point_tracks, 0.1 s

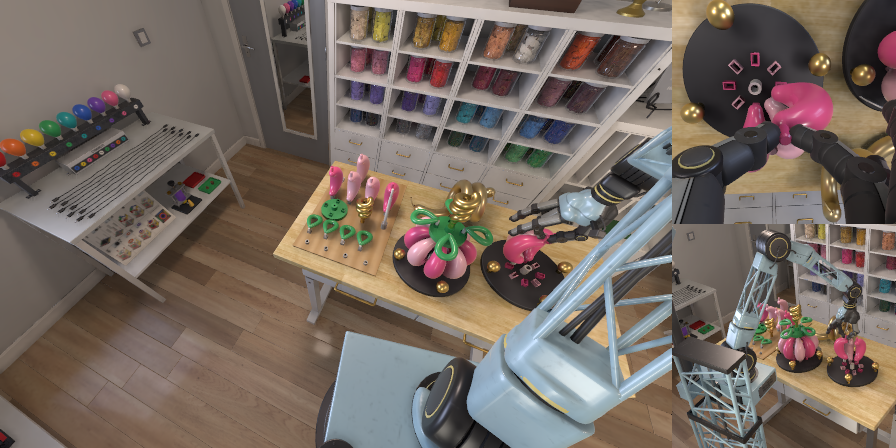R 638 36 762, -8 57 81, -91 -37 17, 6, tips 0 -15 175, 30 97 176, 0 14 177, -30 95 176. Base. Camera 849, 0 -61 -79
0: (582.5, 210.2, 0.664)
1: (552.2, 236.4, 0.760)
2: (543.2, 233.3, 0.764)
3: (0.000, -0.015, 0.175)
4: (0.030, 0.097, 0.176)
5: (0.000, 0.014, 0.177)
6: (-0.030, 0.095, 0.176)
base: (0.000, 0.000, 0.000)

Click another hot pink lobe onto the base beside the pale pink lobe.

0: (581.3, 211.7, 0.669)
1: (550.2, 237.2, 0.765)
2: (543.2, 234.7, 0.769)
3: (0.000, 0.003, 0.167)
4: (0.030, 0.098, 0.176)
5: (0.000, -0.013, 0.163)
